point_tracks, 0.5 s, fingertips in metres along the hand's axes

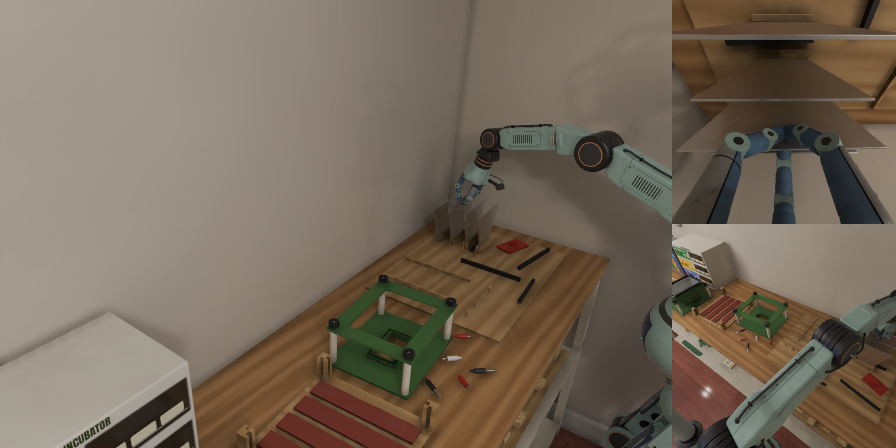R 453 -84 1906, -27 77 58, -90 2 -44, 1, tips 0 -7 146, 7 2 146, -10 6 147. Base. Camera 1739, 2 -90 -44
0: (477.3, 171.3, 1.836)
1: (465.4, 199.3, 1.910)
2: (460.7, 199.3, 1.901)
3 thumb: (0.000, -0.007, 0.146)
4 index: (0.007, 0.002, 0.146)
5 middle: (-0.010, 0.006, 0.147)
base: (0.000, 0.000, 0.000)

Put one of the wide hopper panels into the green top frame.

0: (470.4, 167.0, 1.773)
1: (458.0, 196.0, 1.847)
2: (453.3, 196.0, 1.839)
3 thumb: (0.000, 0.002, 0.141)
4 index: (-0.007, -0.005, 0.137)
5 middle: (0.005, -0.003, 0.138)
